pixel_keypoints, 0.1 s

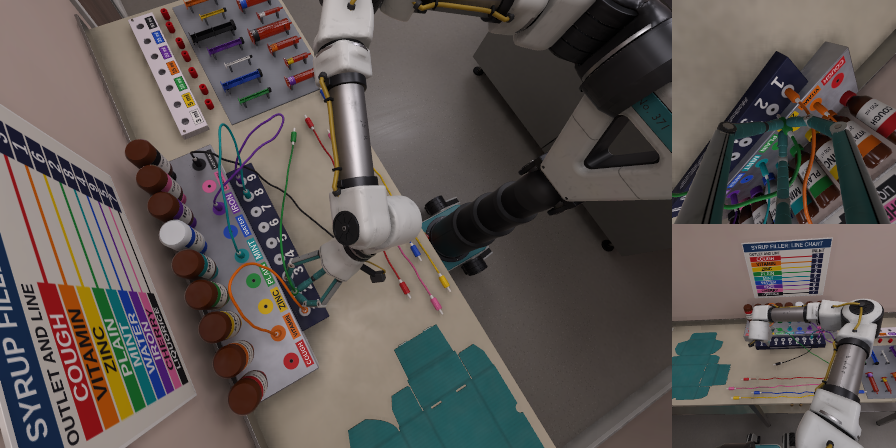R -82 142 674, -57 50 65, -56 33 -75, 8, tips 0 -7 198, 10 5 199, -12 5 199. Base. Camera 784, 7 -26 -96

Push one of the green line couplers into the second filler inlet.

R491564516465593511459601521t500510496i483491493m518492493 B500500500
